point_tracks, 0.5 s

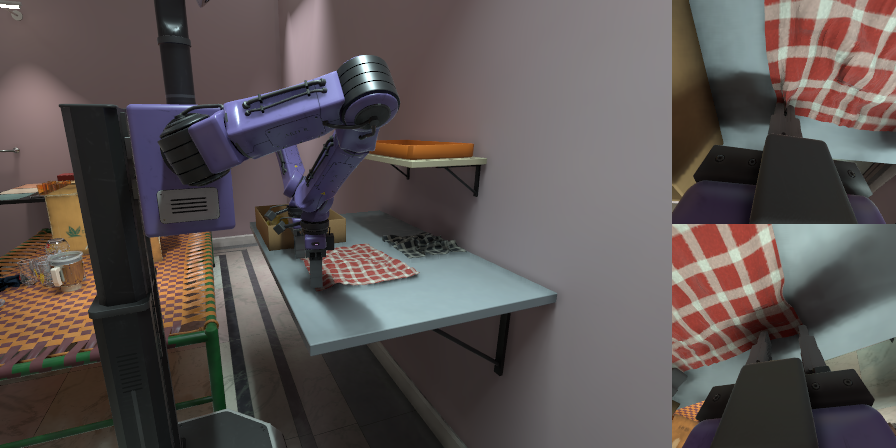R -50 137 910, 1 97 26, 7 26 -96, 41. L -112 92 1113, 1 96 26, 28 25 -93, 3. Base. Camera 1191, -1 -97 -26
0: (314.1, 231.8, 0.878)
1: (315.2, 272.7, 0.939)
2: (315.6, 282.4, 0.880)
10: (297.5, 215.0, 1.081)
11: (299.5, 253.9, 1.102)
12: (298.1, 251.5, 1.123)
base: (0.000, 0.000, 0.000)

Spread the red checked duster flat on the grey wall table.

0: (314.7, 226.7, 0.876)
1: (315.8, 268.0, 0.936)
2: (316.2, 277.4, 0.878)
10: (297.5, 215.3, 1.081)
11: (299.4, 254.1, 1.104)
12: (298.2, 252.0, 1.122)
